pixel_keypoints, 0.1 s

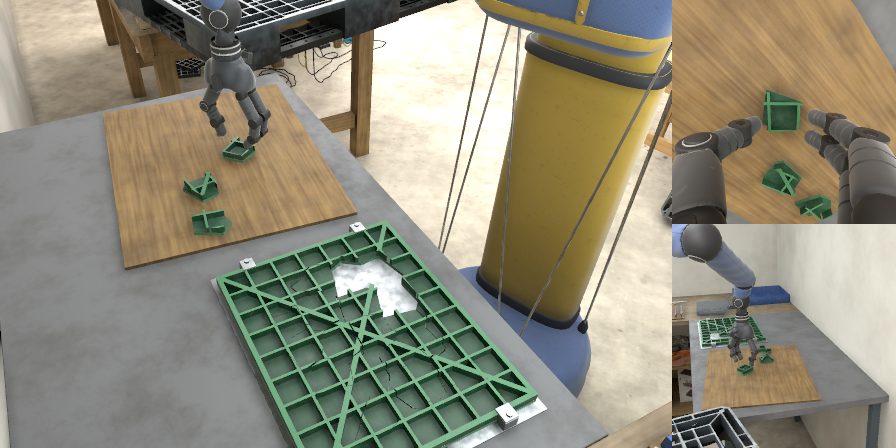R -218 -201 1287, 0 76 65, 89 30 -35, 58, tips 0 -41 177, 15 40 178, -15 39 178. Base. Camera 754, 0 -76 -65

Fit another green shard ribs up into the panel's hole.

R394289502385357502416370501t500500500i500500500m500500500 B500500500
